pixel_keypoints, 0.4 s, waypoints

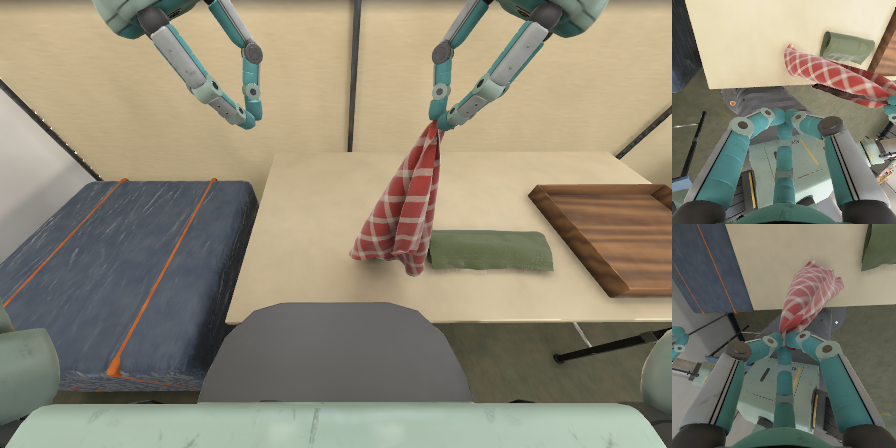R 127 -127 255, -37 60 71, 71 67 -19, 3, tips 0 -9 147, 9 5 147, -8 6 147. L -105 -126 255, 38 59 71, 76 -64 13, 0, tips 0 9 146, 7 -2 146, -6 -3 147. Base. Head 0 50. Camera 528, 0 -64 -77

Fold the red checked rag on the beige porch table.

R712117496594317494607331499t500513493i483491490m516489490 L294139538406336530393350528t500502499i502500499m498499499 B500500500
